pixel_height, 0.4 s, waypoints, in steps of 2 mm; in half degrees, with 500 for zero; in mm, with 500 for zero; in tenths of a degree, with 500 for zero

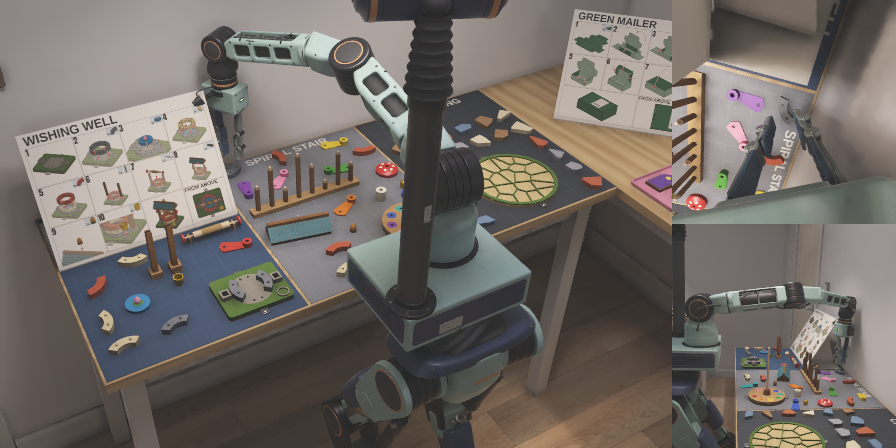R -259 1079 1665, 1 100 -1, -86 2 52, 33. Base. Camera 1957, 0 62 78, 100 0 0

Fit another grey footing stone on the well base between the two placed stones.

R232164415500497501500 B500500500
